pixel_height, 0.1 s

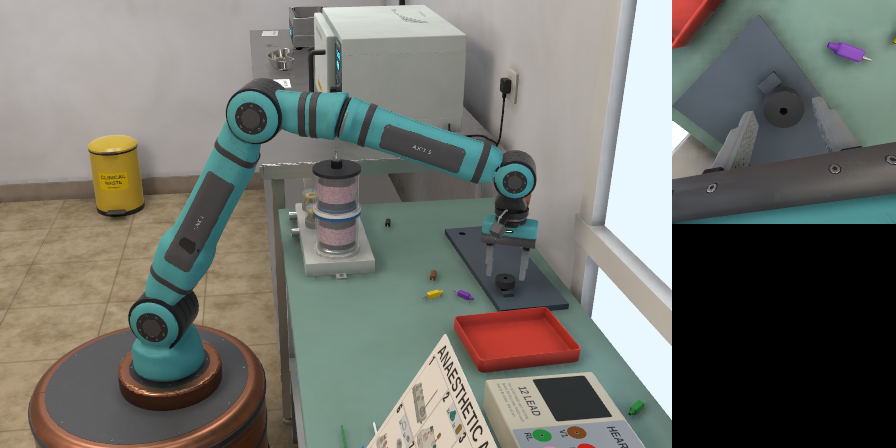R 358 791 1492, 0 100 0, -95 0 30, 59. Base. Camera 849, 0 41 91, 100 1 0

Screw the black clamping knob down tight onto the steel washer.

R505278040 B500500500
